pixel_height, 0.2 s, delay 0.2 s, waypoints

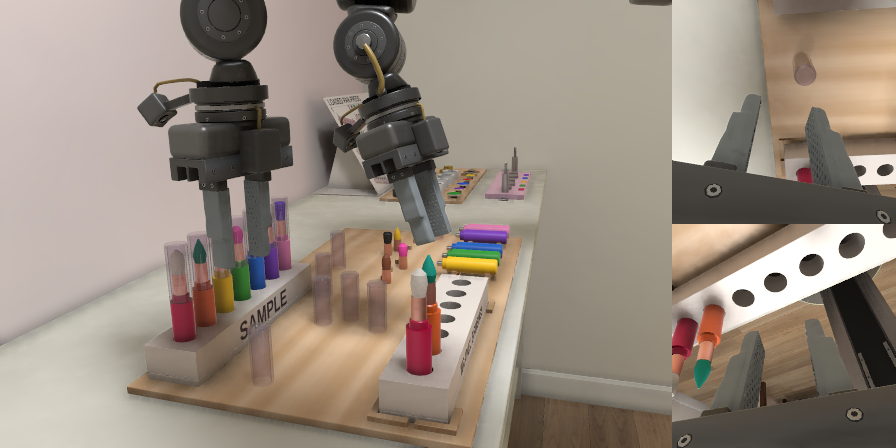R 100 166 641, 29 94 -20, 57 0 82, 32. L -95 155 547, 1 100 0, 60 0 80, 36. Base. Camera 315, -1 24 97, 100 4 0

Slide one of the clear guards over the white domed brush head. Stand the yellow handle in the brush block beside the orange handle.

R443225129499489497500 L254297102500517501500
